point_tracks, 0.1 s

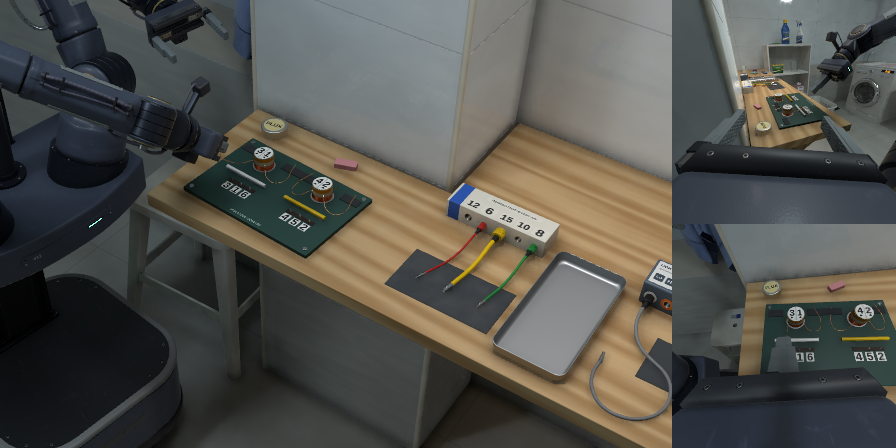R -213 -144 1870, 40 10 91, 83 39 -40, 0. L -278 -362 2050, 58 60 -55, -81 45 -36, 110. Camera 2099, 3 -75 -67
0: (184.6, 132.8, 1.760)
1: (215.1, 142.9, 1.874)
2: (223.6, 146.8, 1.866)
10: (167.8, 14.4, 2.116)
11: (168.7, 56.3, 2.026)
12: (224.4, 31.2, 2.073)

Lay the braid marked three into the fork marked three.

0: (178.3, 155.3, 1.764)
1: (208.7, 163.6, 1.878)
2: (217.2, 167.5, 1.870)
10: (167.8, 14.4, 2.115)
11: (168.7, 56.4, 2.026)
12: (224.4, 31.2, 2.073)
